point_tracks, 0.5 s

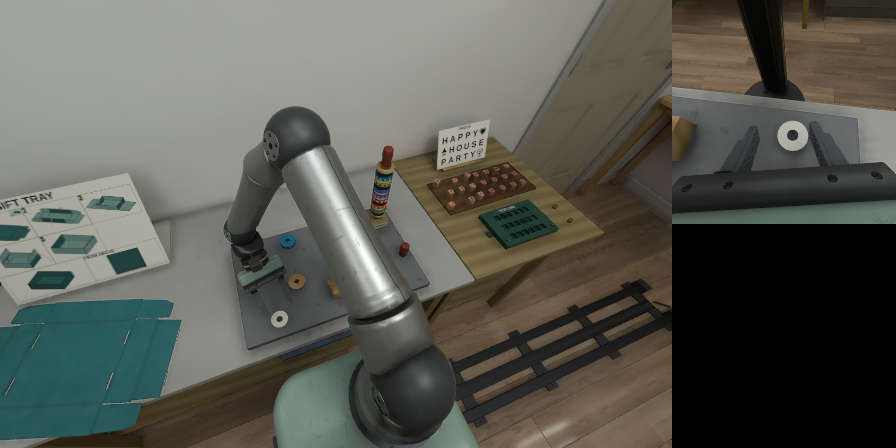R -155 215 761, 38 90 20, -84 43 -33, 59. Base. Head -19 52. Camera 817, 0 -61 -79
0: (257.0, 264.4, 0.737)
1: (289.9, 296.3, 0.774)
2: (262.9, 311.8, 0.748)
base: (0.000, 0.000, 0.000)
head: (-0.336, 0.909)

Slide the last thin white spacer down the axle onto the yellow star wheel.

0: (255.2, 269.8, 0.739)
1: (287.9, 301.7, 0.776)
2: (260.6, 317.0, 0.750)
head: (-0.339, 0.908)
